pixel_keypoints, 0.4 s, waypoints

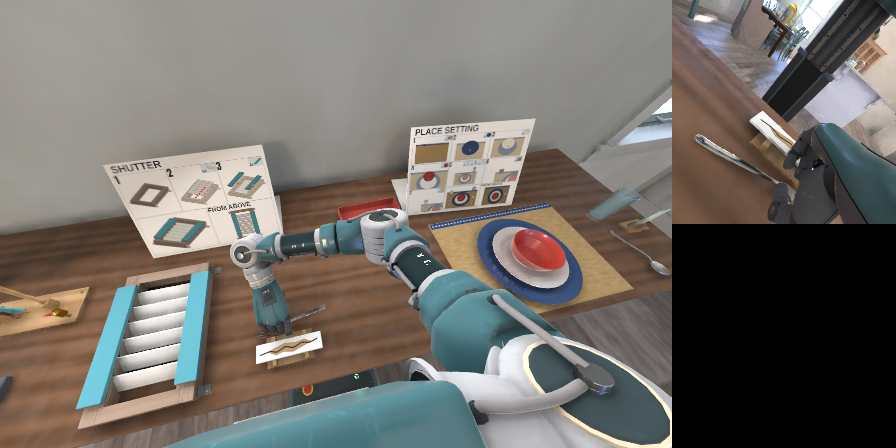R -132 263 603, 9 73 67, 40 59 -70, 8, tips 17 30 107, 18 63 108, 6 43 74, -10 40 66, -22 39 60. Base. Camera 666, 0 -58 -82

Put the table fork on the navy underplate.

R440615535450639536453656528t500500500i500500500m500500500r500500500l500500500 B500500500
